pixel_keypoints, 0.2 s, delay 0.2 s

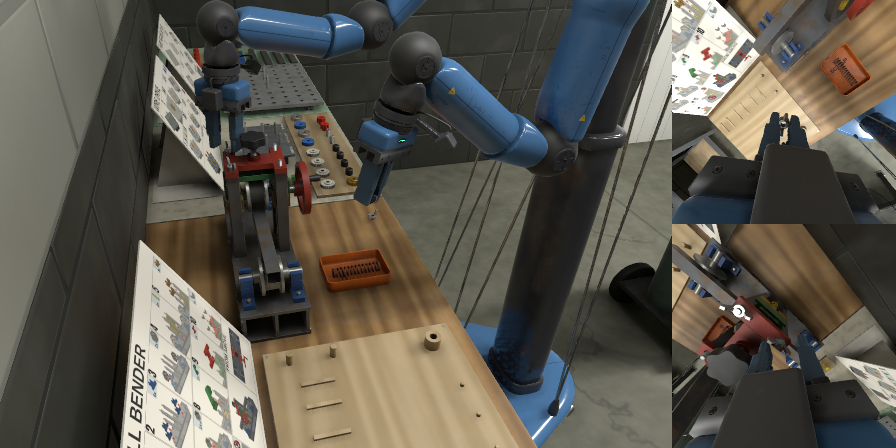R -217 -160 1064, -4 87 50, -92 -22 31, 38. L 51 -48 878, -28 83 48, 60 -24 76, 15. Base. Camera 758, 1 -83 -56

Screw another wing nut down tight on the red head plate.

R385293492400385498380380494 L553354499533453493526457506 B500501501
